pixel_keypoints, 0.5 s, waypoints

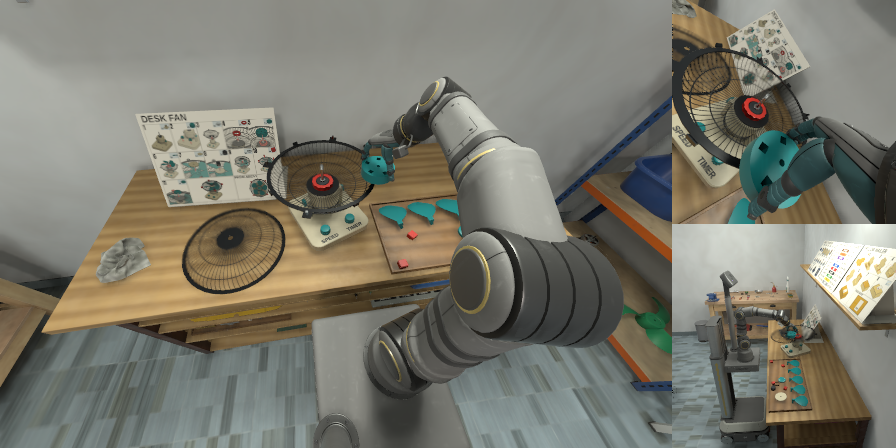R 104 -144 569, 0 61 79, -63 -62 48, 80, tips 13 -10 103, 18 82 105, 3 82 105. Base. Head -9 53. Camera 607, 0 -61 -79

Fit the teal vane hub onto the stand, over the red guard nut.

R490327547501408549482386532t502521504i499487501m501491500 B500501500 E498498
